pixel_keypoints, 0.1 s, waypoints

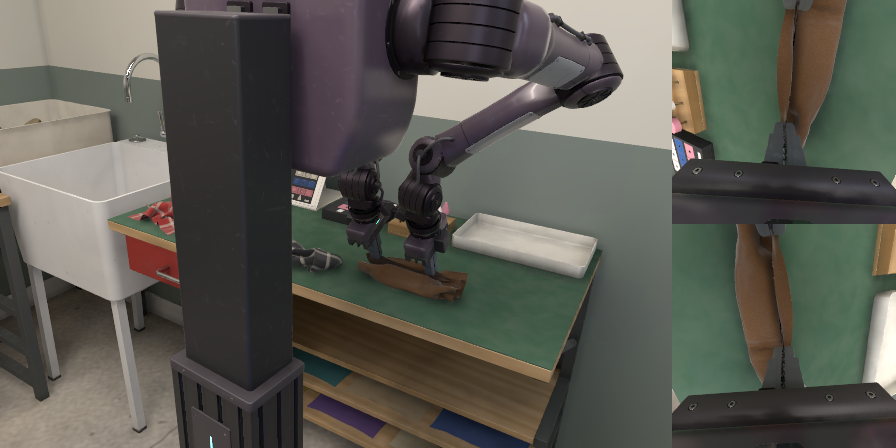R 203 93 1166, 21 70 68, 50 -68 54, 2. L 90 64 1235, 21 70 68, -50 67 -54, 2. Base. Camera 1404, 2 -92 -38

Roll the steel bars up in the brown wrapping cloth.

R578521473586576483589568479 L518498474530552484534543480 B500499500
